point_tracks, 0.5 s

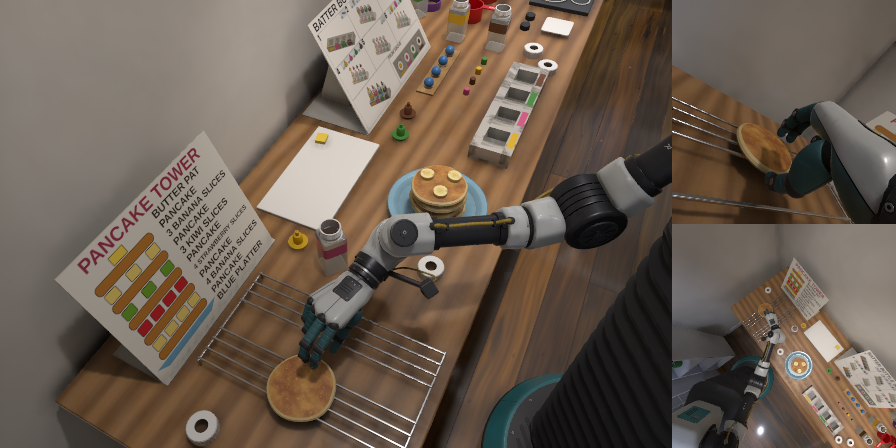R -22 216 899, -35 85 38, -58 12 -81, 49, tips 15 15 125, 24 78 125, 6 79 126, -10 40 66, -21 39 60. Base. Camera 1760, -4 -63 -77
0: (348.0, 294.0, 0.853)
1: (334.1, 345.1, 0.927)
2: (309.6, 358.1, 0.871)
3: (0.015, 0.015, 0.125)
4: (0.024, 0.078, 0.125)
5: (0.006, 0.079, 0.126)
6: (-0.010, 0.040, 0.066)
7: (-0.021, 0.039, 0.060)
base: (0.000, 0.000, 0.000)

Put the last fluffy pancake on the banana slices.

0: (341.0, 311.3, 0.870)
1: (327.8, 360.1, 0.944)
2: (303.3, 373.8, 0.888)
4: (0.024, 0.079, 0.125)
6: (-0.011, 0.040, 0.066)
